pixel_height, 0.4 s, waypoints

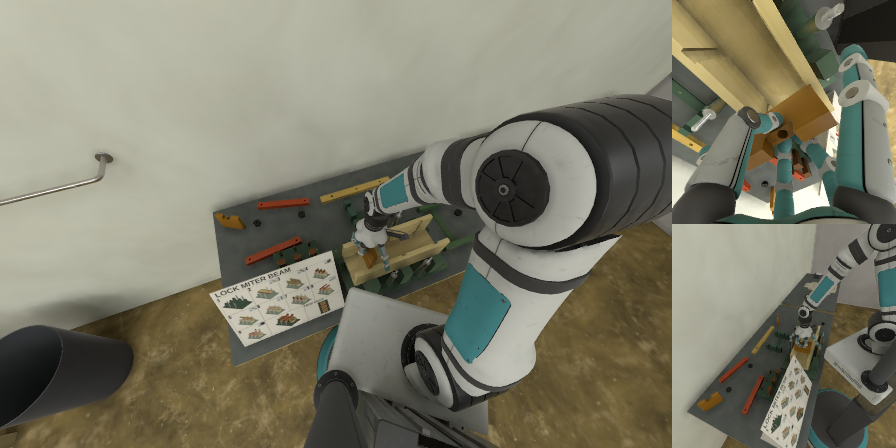R 107 722 329, -3 100 -4, -93 -4 -35, 13, tips 0 -15 146, 94 -31 144, 8 11 146, -8 12 145, -100 -33 140. Base. Camera 949, 0 86 50, 100 0 0

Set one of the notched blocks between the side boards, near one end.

R364248219504500495498t500530478i500500500m494474483r505477485l500500500 B500500499
